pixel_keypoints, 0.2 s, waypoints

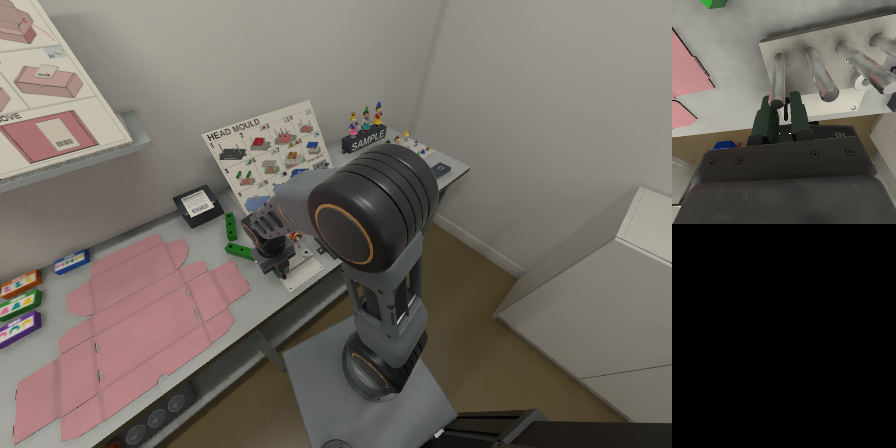R -160 124 637, 0 66 75, 76 -49 42, 17. Base. Head -27 49. Camera 611, 0 -65 -76

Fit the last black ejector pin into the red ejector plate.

R435528506437570505449559505
